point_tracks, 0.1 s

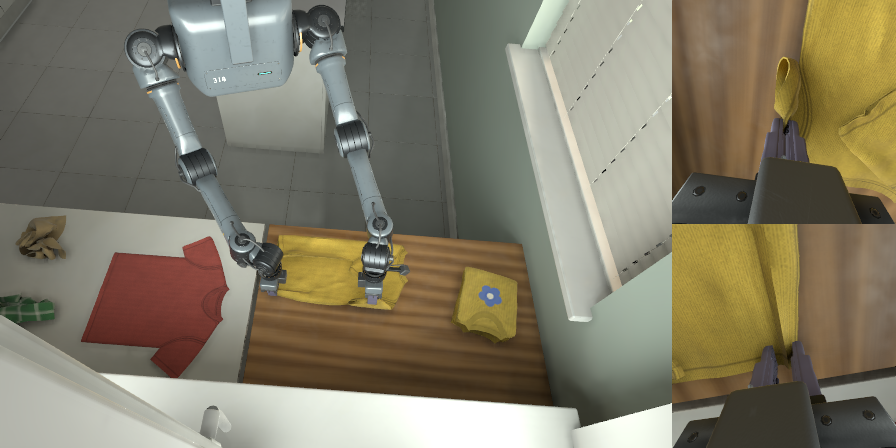R -200 206 1396, -5 53 84, -9 84 -54, 20. L 111 230 1342, 1 69 72, 7 -72 69, 5. Base. Camera 2093, 5 -53 -84
0: (269.6, 270.9, 1.295)
1: (273.4, 281.8, 1.407)
2: (271.4, 293.2, 1.386)
10: (373.2, 274.3, 1.255)
11: (371.3, 294.6, 1.350)
12: (371.2, 301.3, 1.333)
base: (0.000, 0.000, 0.000)

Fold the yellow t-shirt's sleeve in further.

0: (269.6, 269.6, 1.300)
1: (273.3, 281.2, 1.411)
2: (271.5, 291.0, 1.393)
10: (373.3, 274.2, 1.255)
11: (371.3, 294.2, 1.351)
12: (371.2, 301.3, 1.333)
